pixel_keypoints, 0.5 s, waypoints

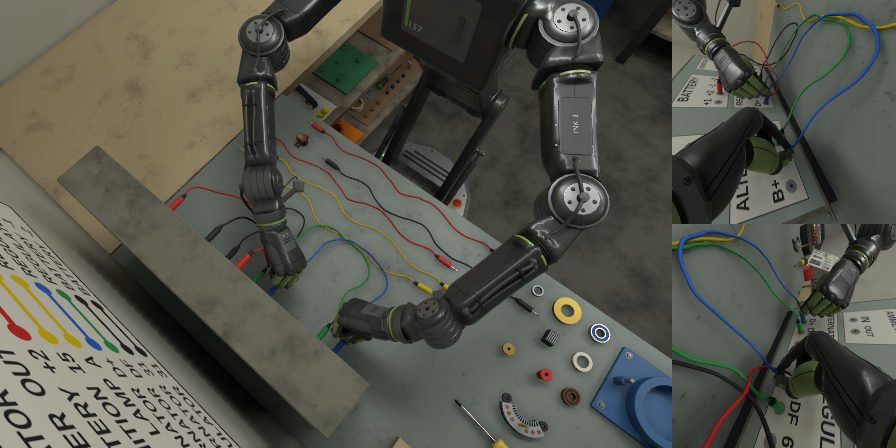R -122 123 865, -36 72 59, 75 60 -27, 0, tips 17 38 124, 18 53 124, 7 44 67, -10 42 60, -21 41 54. L 19 228 812, -40 71 58, 73 63 -27, 0, tips 18 -41 123, 17 -52 124, 7 -43 71, -10 -40 63, -21 -40 56. Base. Camera 922, -5 -37 -93

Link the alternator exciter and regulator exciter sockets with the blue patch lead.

R453531498432585497439594497t501520492i502484493m500501497r499502496l500501497 L533622498510681497503671497t499489496i502511496m500500495r500499495l500499496 B500500500
